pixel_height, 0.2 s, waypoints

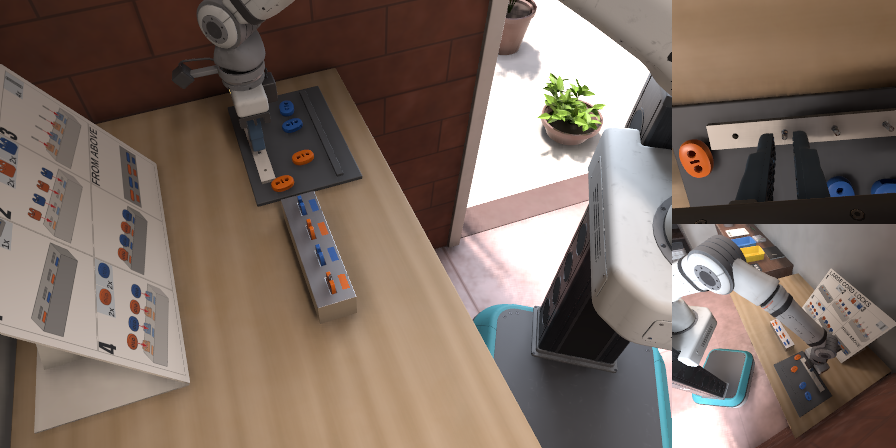R -166 617 688, 0 100 0, -30 0 95, 14. Base. Camera 664, -4 78 63, 100 5 0

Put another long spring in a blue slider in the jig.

R256139045500500500500 B500500500
